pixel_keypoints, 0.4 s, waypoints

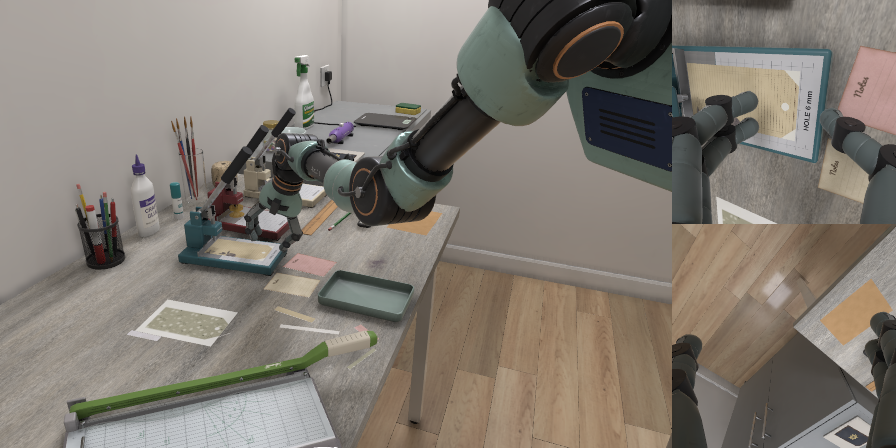R 407 -259 1251, 0 90 43, -92 17 -36, 126, tips 0 -75 146, 12 74 147, -12 74 147. L -147 30 1149, -32 72 62, 90 44 -5, 48, tips 0 37 146, 12 -28 147, -12 -28 147. Camera 587, 0 -90 -43

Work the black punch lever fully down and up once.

R677258500693332500644340500 L459431481457506481432488481t500492500i500500500m500500500
